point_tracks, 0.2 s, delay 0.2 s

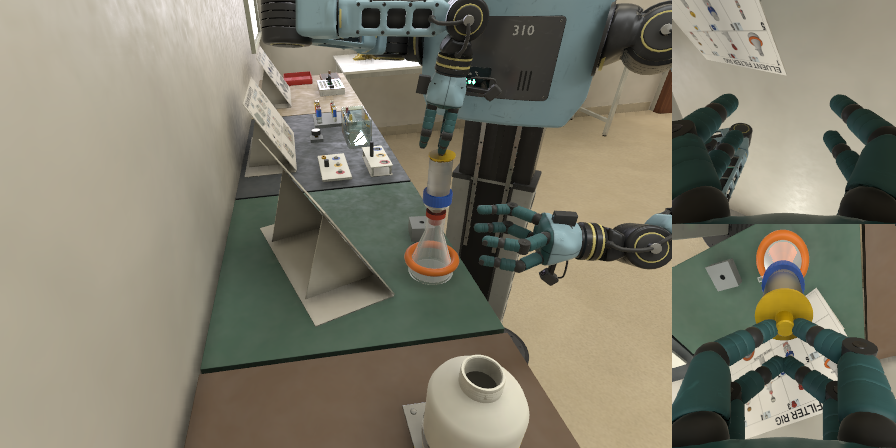R 190 -156 755, -9 82 57, -24 53 -81, 9, tips 18 -12 130, 19 13 130, -19 4 127, -19 -6 128. L 248 17 636, -98 -7 20, -21 54 -81, 76, tips 19 46 131, 19 -46 131, -19 -47 131, -19 46 131. Base. Camera 613, -6 -84 -54
0: (447.9, 79.8, 0.687)
1: (432.2, 140.4, 0.767)
2: (431.7, 145.7, 0.744)
3: (0.018, -0.012, 0.130)
4: (0.019, 0.013, 0.130)
5: (-0.019, 0.004, 0.127)
6: (-0.019, -0.006, 0.128)
10: (565.6, 239.0, 0.612)
11: (488.9, 250.7, 0.597)
12: (482.5, 217.8, 0.675)
13: (0.019, 0.046, 0.131)
14: (0.019, -0.046, 0.131)
15: (-0.019, -0.047, 0.131)
16: (-0.019, 0.046, 0.131)
base: (0.000, 0.000, 0.000)

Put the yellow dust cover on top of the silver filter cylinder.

0: (447.8, 83.3, 0.691)
1: (432.2, 144.0, 0.767)
2: (431.8, 147.8, 0.751)
3: (0.019, -0.007, 0.128)
4: (0.018, 0.004, 0.126)
5: (-0.019, -0.002, 0.124)
6: (-0.019, 0.001, 0.125)
10: (565.7, 239.0, 0.612)
11: (489.1, 250.8, 0.597)
12: (482.7, 217.8, 0.675)
